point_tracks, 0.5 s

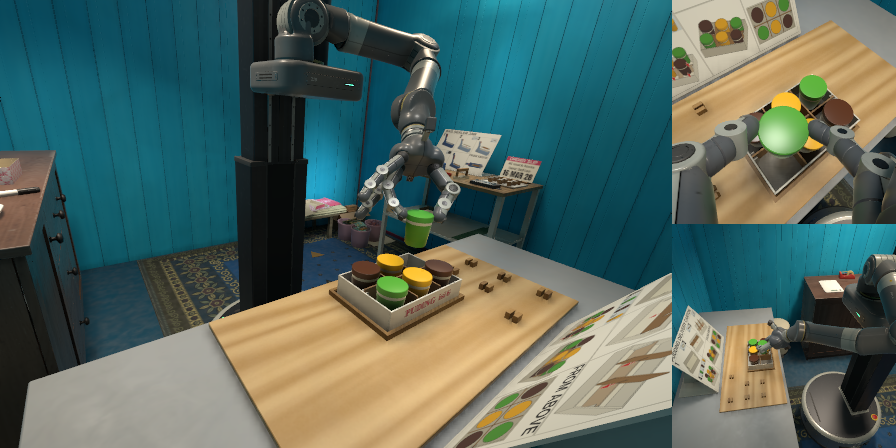R 160 -25 601, -8 86 -50, -100 -8 1, 47, tips 0 -37 176, 30 111 167, 0 33 178, -30 111 168. Base. Camera 341, 8 -94 -34
0: (415.4, 161.8, 0.661)
1: (435.9, 211.2, 0.600)
2: (401.1, 208.3, 0.601)
3: (0.000, -0.037, 0.176)
4: (0.030, 0.111, 0.167)
5: (0.000, 0.033, 0.178)
6: (-0.030, 0.111, 0.168)
base: (0.000, 0.000, 0.000)

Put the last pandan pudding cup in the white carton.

0: (412.7, 176.2, 0.690)
1: (428.1, 224.4, 0.630)
2: (402.3, 222.2, 0.630)
3: (0.000, -0.034, 0.176)
5: (0.000, 0.029, 0.177)
